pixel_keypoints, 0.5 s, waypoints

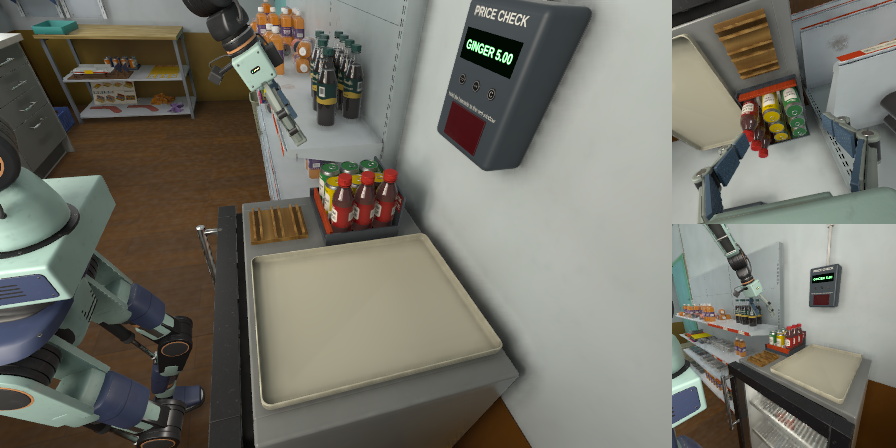R -91 -217 702, 44 60 67, -24 -64 73, 120. Base. Camera 536, 5 -77 -64

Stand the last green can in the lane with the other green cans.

R425281496 B500500500
